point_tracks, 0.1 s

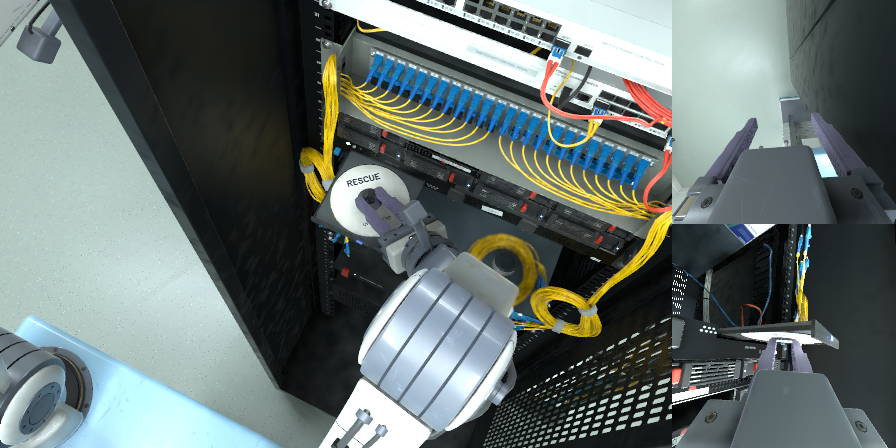R 53 -35 907, -42 -51 75, -88 44 -20, 22. L -219 -160 711, 0 39 92, 90 41 -17, 80. Camera 1219, 0 -39 -92
0: (413.8, 243.1, 0.817)
1: (383.4, 193.0, 0.911)
2: (358.7, 205.4, 0.903)
10: (108.4, 8.5, 0.600)
11: (180.7, 99.3, 0.702)
12: (106.8, 67.2, 0.719)

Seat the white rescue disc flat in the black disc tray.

0: (423.9, 255.2, 0.801)
1: (392.1, 203.7, 0.896)
2: (367.0, 216.5, 0.887)
10: (108.1, 8.3, 0.600)
11: (180.5, 99.3, 0.702)
12: (106.5, 67.2, 0.719)
